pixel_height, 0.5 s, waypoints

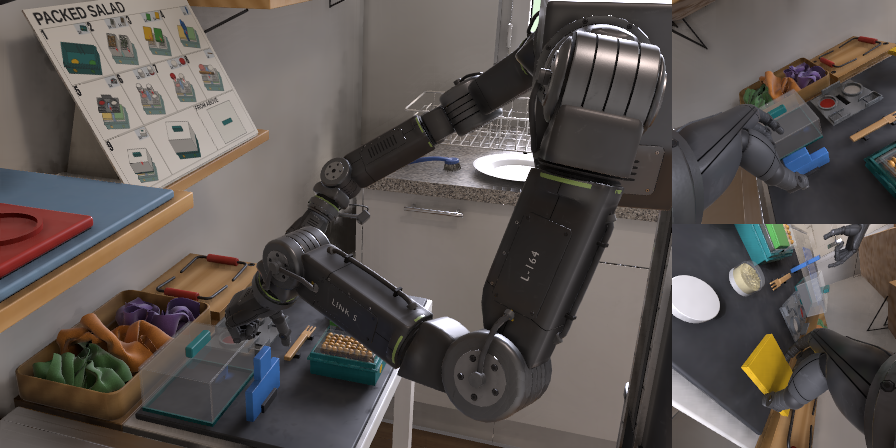R -76 623 1336, -40 91 15, -33 1 -94, 33, tips 13 7 105, 13 70 105, 6 37 60, -8 34 53, -17 33 48. L -107 553 945, 15 95 27, 94 -6 -32, 44, tips 13 -1 105, 12 -77 105, 5 -37 62, -8 -34 55, -18 -33 50. Base. Camera 684, 0 37 93, 100 -1 0

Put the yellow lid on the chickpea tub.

R314276096499500500485t501527495i503473495m500500496r500500497l500500497 L260336131500500500499t500500500i500500500m500500500r500500500l500500499 B500500500
